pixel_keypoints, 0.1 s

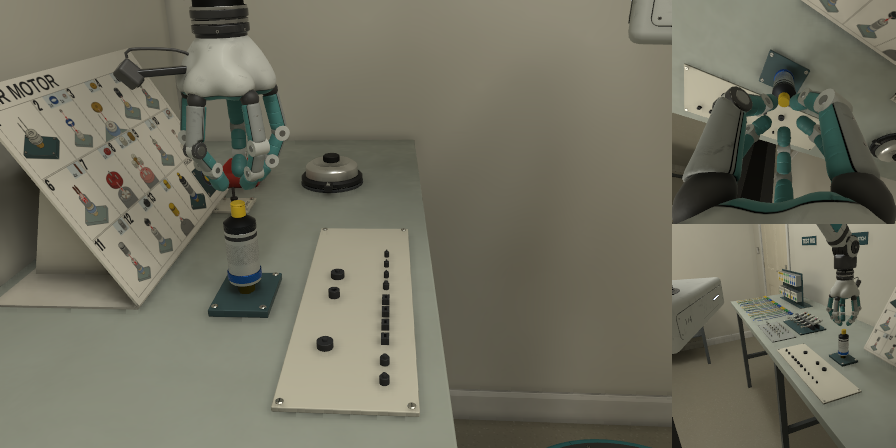R -114 -60 657, 3 92 39, 55 -35 76, 33, tips 0 -25 147, 23 -7 147, 14 20 146, -14 20 146, -23 -8 146. Camera 1212, -3 -92 -39

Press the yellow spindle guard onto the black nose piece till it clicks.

R392205477380385466423362491t500489500i511496500m507510500r493510500l489496500
